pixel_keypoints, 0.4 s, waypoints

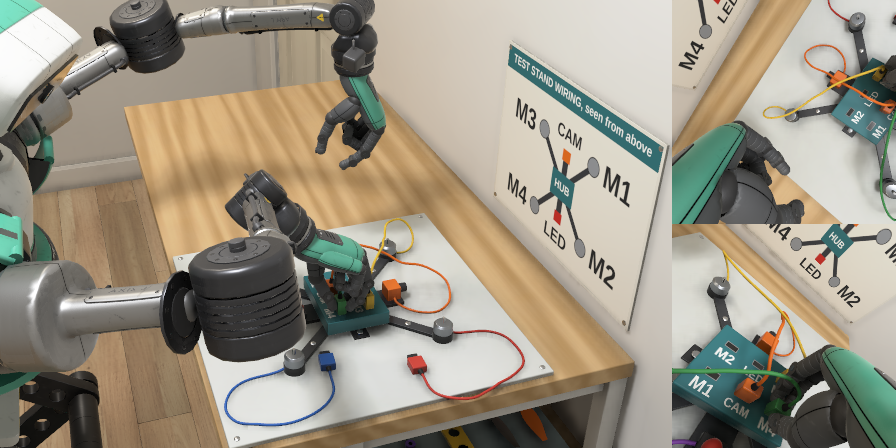R 5 110 1233, 6 86 50, 95 -20 23, 7, tips 15 37 124, 23 59 125, 5 59 125, -10 43 56, -22 42 51. L -2 -108 1335, -57 70 43, -82 -48 -30, 16, tips 15 -25 124, 16 -69 126, 6 -44 74, -10 -40 66, -22 -39 59. Base. Camera 779, 0 -86 -52

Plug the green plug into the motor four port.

R497502499497613499509607498t501516494i499493497m500492496r500500500l500500500 L543307500489387501506402500t500500499i500500500m500500500r500500500l500500500 B500500500
